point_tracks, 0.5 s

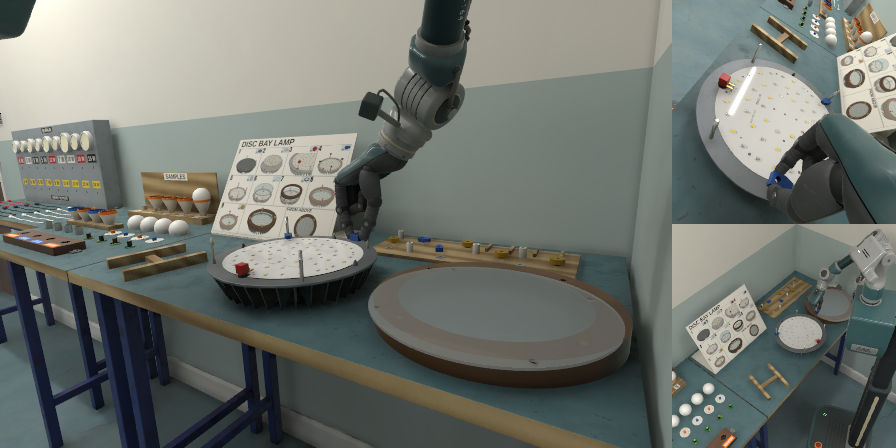R 32 11 611, -3 99 13, -73 -11 67, 4, tips 15 33 124, 16 58 126, 7 45 63, -10 43 56, -22 42 51. Base. Camera 249, -5 -98 -21
0: (358.3, 151.4, 0.596)
1: (361.7, 230.7, 0.603)
2: (349.8, 228.9, 0.619)
3: (0.015, 0.033, 0.124)
4: (0.016, 0.058, 0.126)
5: (0.007, 0.045, 0.063)
6: (-0.010, 0.043, 0.056)
7: (-0.022, 0.042, 0.051)
base: (0.000, 0.000, 0.000)

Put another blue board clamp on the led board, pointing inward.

0: (300.5, 141.0, 0.548)
1: (312.3, 226.2, 0.559)
2: (298.2, 226.9, 0.559)
3: (0.016, 0.044, 0.121)
4: (0.018, 0.047, 0.122)
5: (0.007, 0.044, 0.063)
